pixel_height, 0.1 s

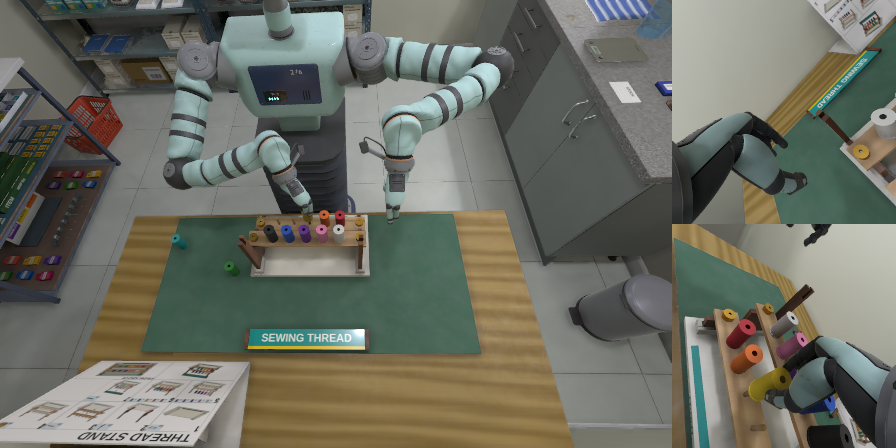R -127 750 456, 0 100 0, 56 0 -83, 12, tips 13 22 104, 12 57 105, 5 38 53. L 97 646 382, -1 100 0, 1 0 100, 25, tips 12 -13 104, 12 -65 105, 5 -36 62. Base. Camera 913, -5 88 48, 100 5 0

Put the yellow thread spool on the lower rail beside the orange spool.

R305210158500500500488t501519494i504481494m500500501 L388210267500500500499t500500500m500500499 B500500500
